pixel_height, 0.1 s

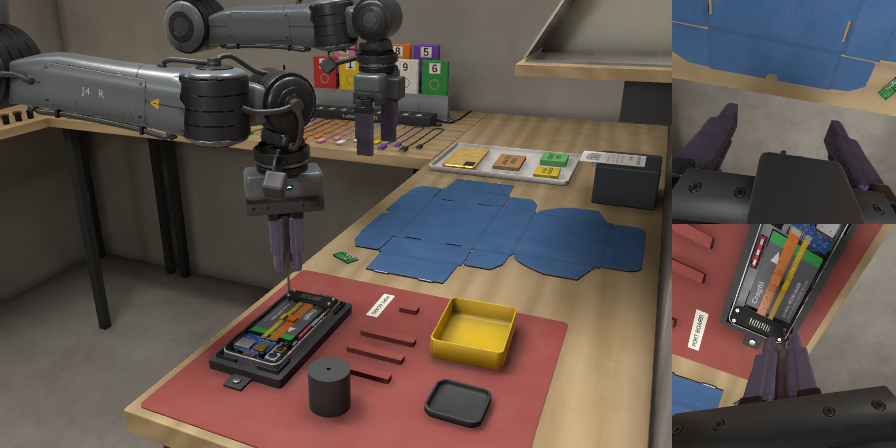R -72 350 752, 0 100 0, -99 0 -17, 12. L 66 285 1101, 0 100 0, -45 0 -89, 94. Base. Camera 426, -1 37 93, 100 2 0

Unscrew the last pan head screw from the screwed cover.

R286259075500553500488 L376140140
